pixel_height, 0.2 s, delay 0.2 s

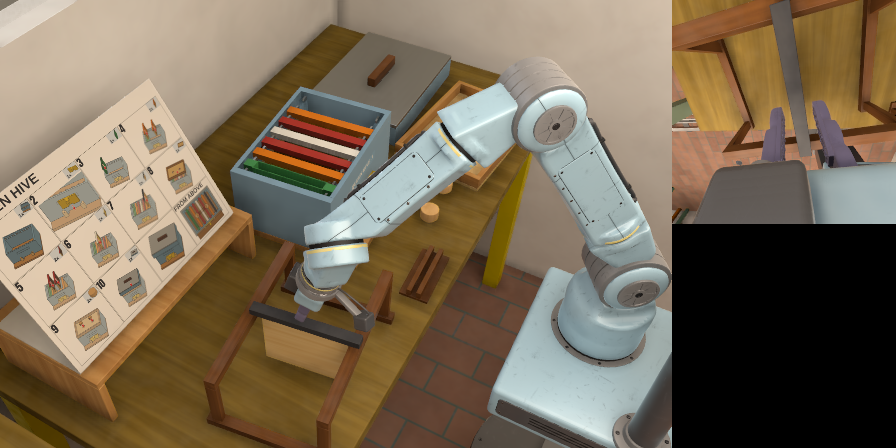R -51 930 705, -28 95 11, 36 -1 93, 28. Camera 1125, 0 72 70, 100 0 0

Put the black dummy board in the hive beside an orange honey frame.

R300329143499500501500
